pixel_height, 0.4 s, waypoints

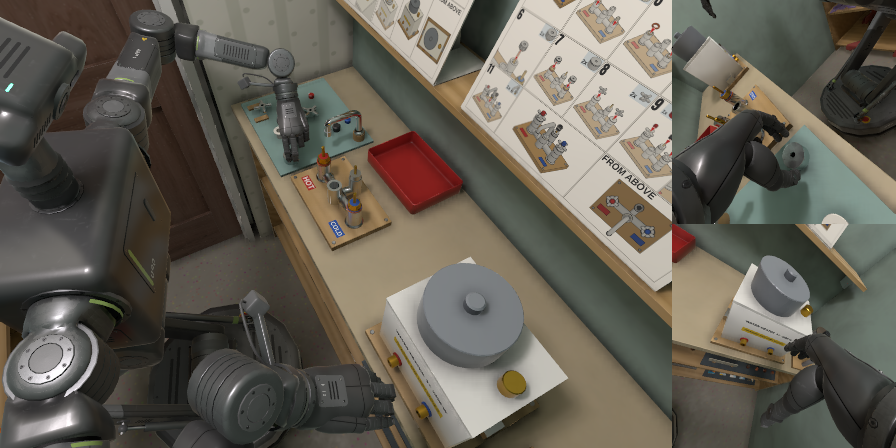R -5 597 114, 0 100 0, 99 0 17, 96, tips 15 -12 123, 21 106 124, 4 106 125, -13 107 122, -28 104 102. L -144 783 798, 0 100 -1, -22 0 98, 53, tips 15 -13 125, 24 -81 126, 6 -81 125, -10 -40 66, -21 -39 60. Base. Camera 834, -2 82 57, 100 2 0

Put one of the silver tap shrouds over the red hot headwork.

R340397237500500500500t500500500 L290153032500501499488t500495500i500507500m500507500r500500500l500500500 B500500500
